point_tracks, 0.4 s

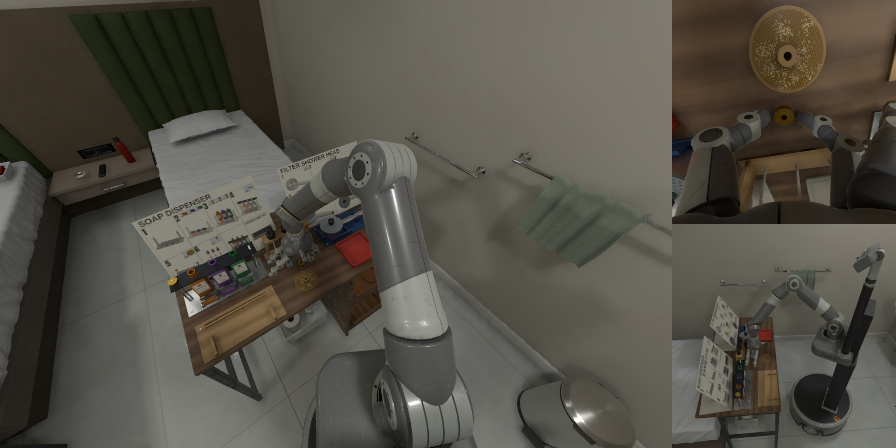R -142 150 951, 0 67 74, -94 24 -23, 38, tips 0 -32 176, 30 124 157, 0 30 178, -30 122 159. Base. Camera 823, 0 -68 -74
0: (296.4, 241.8, 0.862)
1: (306.8, 258.0, 0.957)
2: (292.9, 262.0, 0.944)
3: (0.000, -0.032, 0.176)
4: (0.030, 0.124, 0.157)
5: (0.000, 0.030, 0.178)
6: (-0.030, 0.122, 0.159)
base: (0.000, 0.000, 0.000)

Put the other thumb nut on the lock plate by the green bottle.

0: (296.4, 242.7, 0.864)
1: (306.0, 258.9, 0.959)
2: (293.8, 262.4, 0.948)
3: (0.000, -0.028, 0.176)
5: (0.000, 0.025, 0.178)
6: (-0.030, 0.125, 0.157)
